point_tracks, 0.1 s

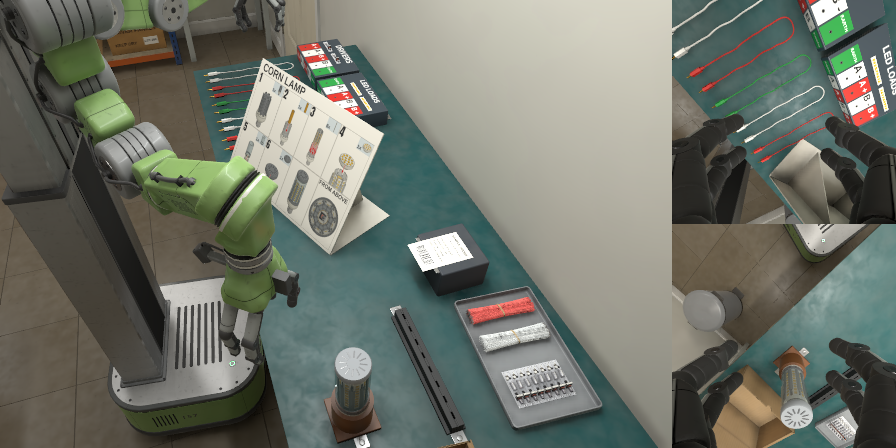R -106 147 749, 2 70 71, 40 -66 63, 89, tips 19 -53 147, 18 53 147, -18 52 147, -18 -52 147. L -202 -550 1391, 10 73 68, 97 8 -23, 80, tips 18 48 147, 18 -48 147, -18 -48 147, -18 48 147. Base. Camera 1656, -1 -69 -72
0: (252.3, 271.0, 0.663)
1: (244.4, 352.4, 0.714)
2: (280.9, 294.4, 0.784)
3: (0.019, -0.053, 0.147)
4: (0.018, 0.053, 0.147)
5: (-0.018, 0.052, 0.147)
6: (-0.018, -0.052, 0.147)
10: (252.6, -23.0, 1.309)
11: (278.8, 23.0, 1.379)
12: (244.7, 23.2, 1.402)
13: (0.018, 0.048, 0.147)
14: (0.018, -0.048, 0.147)
15: (-0.018, -0.048, 0.147)
16: (-0.018, 0.048, 0.147)
base: (0.000, 0.000, 0.000)

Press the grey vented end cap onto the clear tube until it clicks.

0: (238.1, 267.5, 0.667)
1: (230.1, 348.5, 0.719)
2: (267.8, 290.9, 0.789)
5: (-0.018, 0.053, 0.146)
6: (-0.018, -0.053, 0.147)
10: (252.9, -22.9, 1.309)
11: (279.1, 23.1, 1.379)
12: (244.9, 23.3, 1.402)
13: (0.018, 0.049, 0.147)
